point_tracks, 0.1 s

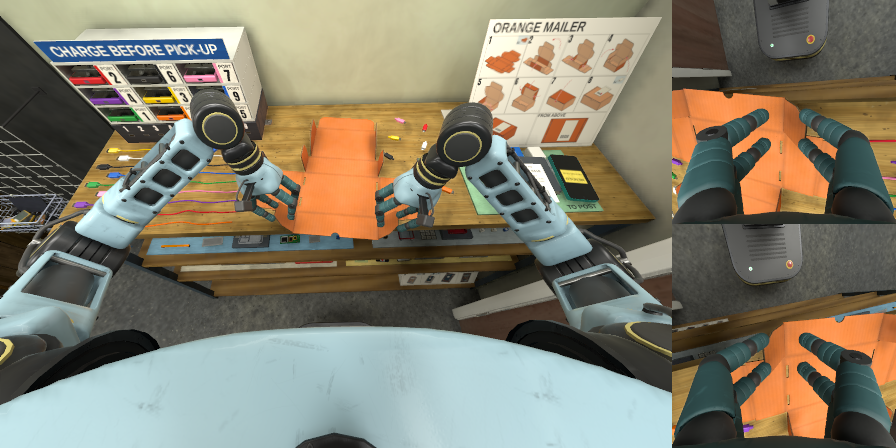R 123 -13 499, -26 51 82, -96 -23 -17, 30, tips 18 -23 131, 19 23 131, -19 23 131, -19 -23 131. L -122 -33 510, 24 55 80, -97 7 25, 30, tips 19 23 131, 19 -23 131, -19 -23 131, -19 24 130. Base. Camera 1353, 0 -48 -88
0: (422.1, 181.2, 0.400)
1: (401.0, 219.6, 0.503)
2: (380.3, 214.4, 0.495)
3: (0.018, -0.023, 0.131)
4: (0.019, 0.023, 0.131)
5: (-0.019, 0.023, 0.131)
6: (-0.019, -0.023, 0.131)
10: (252.6, 169.0, 0.414)
11: (271.1, 209.2, 0.517)
12: (291.3, 207.3, 0.504)
13: (0.019, 0.023, 0.131)
14: (0.019, -0.023, 0.131)
15: (-0.019, -0.023, 0.131)
16: (-0.019, 0.024, 0.130)
base: (0.000, 0.000, 0.000)

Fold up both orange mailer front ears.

0: (420.0, 181.1, 0.402)
1: (399.4, 219.6, 0.505)
2: (378.6, 214.4, 0.496)
4: (0.019, 0.024, 0.131)
6: (-0.019, -0.010, 0.128)
10: (255.2, 169.3, 0.416)
11: (273.2, 209.7, 0.518)
12: (293.3, 207.9, 0.505)
14: (0.019, -0.023, 0.132)
16: (-0.019, 0.008, 0.127)
